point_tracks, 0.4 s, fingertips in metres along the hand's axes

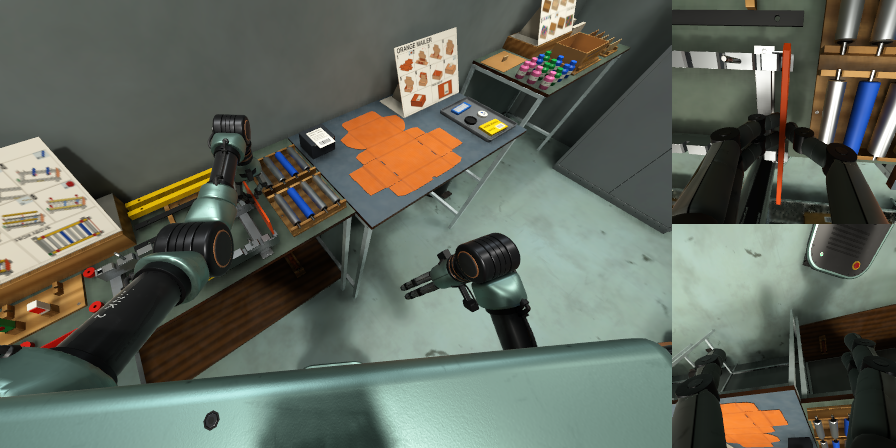R 246 144 627, -2 37 93, -92 35 -16, 126, tips 0 -75 146, 12 74 147, -12 74 147. L -261 -88 779, -6 59 81, 82 -43 37, 0, tips 0 7 145, 12 -9 146, -12 -9 146. Base. Camera 731, 0 -56 -83
0: (453.3, 270.1, 0.516)
1: (455.9, 268.6, 0.639)
2: (406.4, 290.6, 0.616)
3 thumb: (0.000, -0.075, 0.146)
4 index: (0.012, 0.074, 0.147)
5 middle: (-0.012, 0.074, 0.147)
10: (243.3, 165.9, 0.682)
11: (255.5, 194.0, 0.783)
12: (249.5, 196.5, 0.775)
13 thumb: (0.000, 0.007, 0.145)
14 index: (0.012, -0.009, 0.146)
15 middle: (-0.012, -0.009, 0.146)
base: (0.000, 0.000, 0.000)

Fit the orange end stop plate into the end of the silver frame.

10: (242.3, 166.3, 0.681)
11: (254.6, 194.4, 0.782)
12: (248.6, 196.9, 0.774)
13 thumb: (0.000, -0.023, 0.125)
14 index: (0.012, 0.017, 0.131)
15 middle: (-0.012, 0.018, 0.131)
